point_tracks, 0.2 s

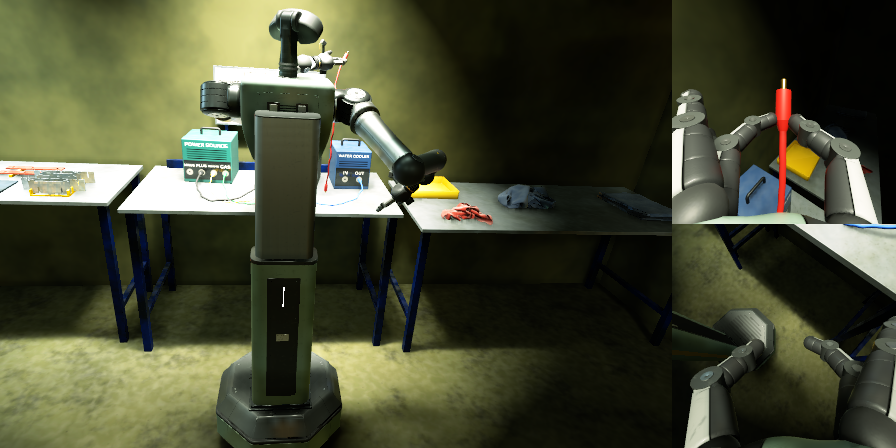R 195 -71 1786, -59 49 65, 58 -30 76, 43, tips 0 -31 144, 23 101 131, 0 30 146, -23 100 131. L 30 -778 2065, 75 -29 59, 65 41 -63, 10, tips 0 13 144, 23 -88 140, 0 -14 146, -23 -86 142. Base. Camera 1669, 7 -91 -41
0: (402.6, 190.1, 1.708)
1: (378.6, 207.8, 1.762)
2: (386.3, 203.6, 1.810)
3: (0.000, -0.031, 0.144)
4: (0.023, 0.101, 0.131)
5: (0.000, 0.030, 0.146)
6: (-0.023, 0.100, 0.131)
10: (321.8, 61.1, 1.994)
11: (343.4, 59.9, 2.055)
12: (339.2, 58.8, 2.074)
13: (0.000, 0.013, 0.144)
14: (0.023, -0.088, 0.140)
15: (0.000, -0.014, 0.146)
16: (-0.023, -0.086, 0.142)
base: (0.000, 0.000, 0.000)

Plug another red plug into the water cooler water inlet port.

4: (0.023, 0.103, 0.128)
6: (-0.023, 0.103, 0.128)
10: (321.9, 61.4, 1.995)
11: (342.8, 60.0, 2.060)
12: (340.0, 59.2, 2.072)
13: (0.000, -0.011, 0.131)
14: (0.023, -0.088, 0.141)
15: (0.000, 0.026, 0.120)
16: (-0.023, -0.088, 0.140)
